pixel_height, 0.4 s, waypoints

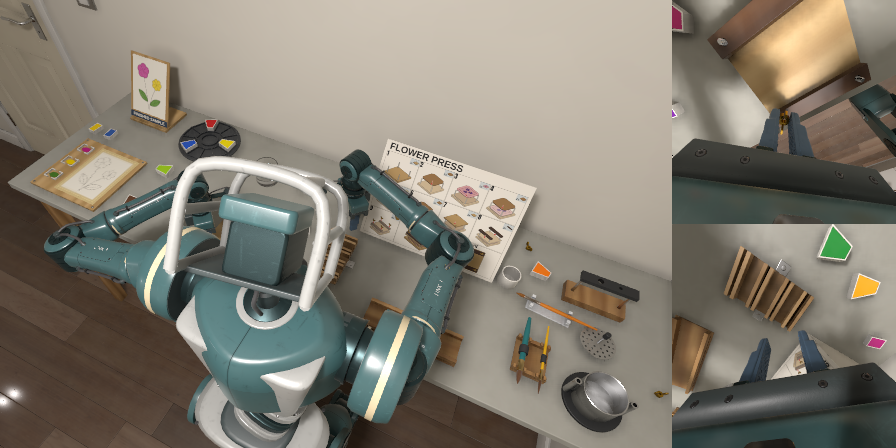R 79 906 736, 1 100 1, -34 0 94, 40. L -316 958 704, -1 100 -1, 35 -1 -94, 14. Base. Camera 1046, 3 78 62, 100 -4 0

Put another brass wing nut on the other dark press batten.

R349219140 L208237084500500500487 B500500500
